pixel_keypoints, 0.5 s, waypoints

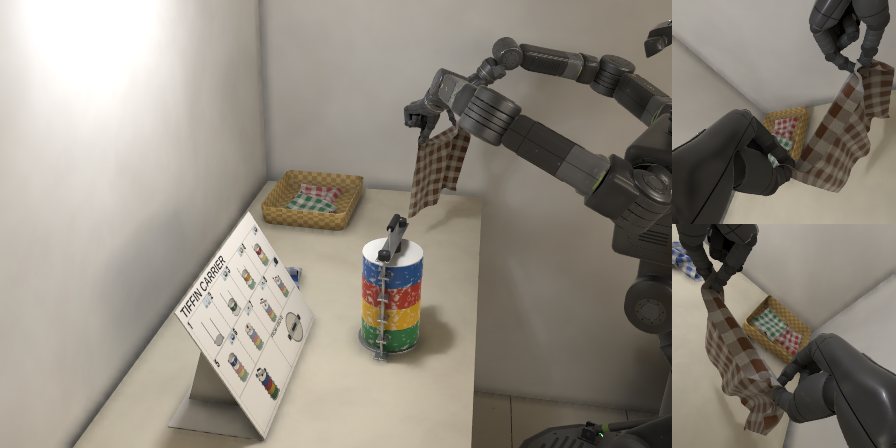R 339 -285 2004, -6 89 45, -98 -13 13, 0, tips 15 41 123, 17 55 124, 7 45 62, -10 43 56, -22 41 51. L 227 -226 1884, -6 81 58, 37 56 -74, 0, tips 9 -41 124, 18 -48 125, 6 -45 63, -10 -43 56, -22 -42 51. Base. Camera 954, 0 -90 -44

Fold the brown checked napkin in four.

R625284508624347507616346507t502516494i502485493m500500500r500500500l500500500 L592307507587373507584367507t508479491i503521489m500500500r500500500l501501501 B497507494
